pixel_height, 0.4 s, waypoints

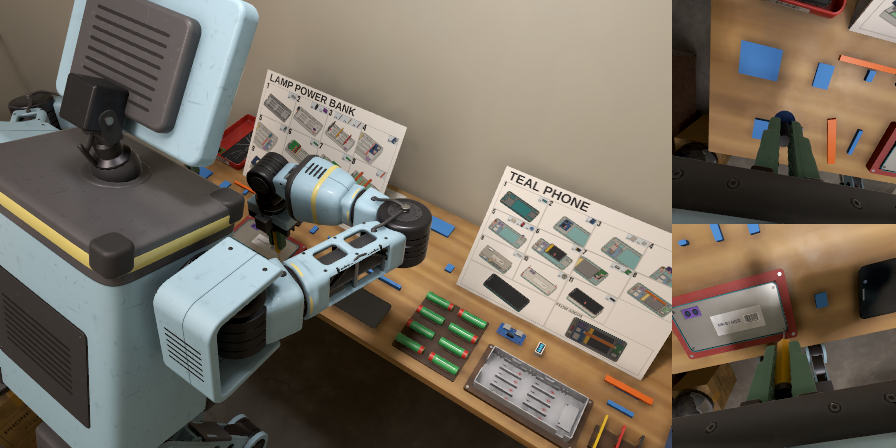R -144 975 820, -1 100 0, 81 1 -59, 13. L -387 987 1085, 0 100 0, 81 0 -59, 10. Base. Camera 1075, -1 75 67, 100 1 0

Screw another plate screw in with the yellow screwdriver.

R277241100501393500487 L192167088500500500491 B500500500
